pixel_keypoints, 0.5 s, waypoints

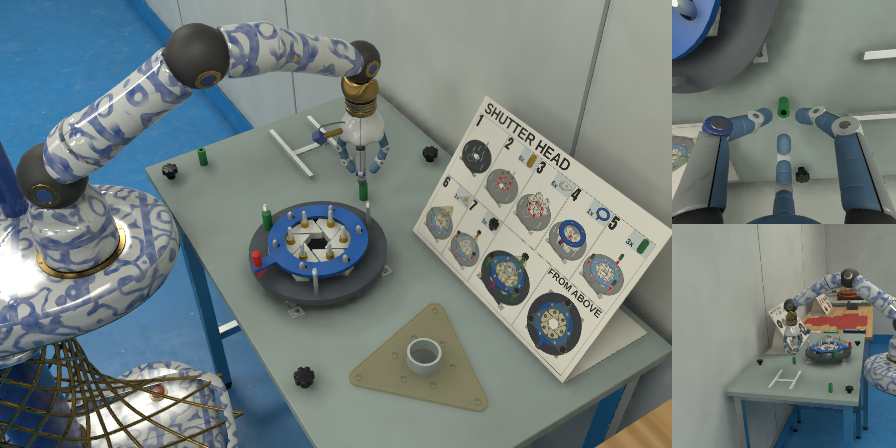R 54 -109 1447, 5 72 69, 8 -69 72, 31, tips 0 -24 146, 21 12 146, -20 12 147. Base. Camera 994, -4 -72 -69

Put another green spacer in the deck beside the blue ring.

R525371518526451519526430515t500504500i496498500m505497500 B500500500
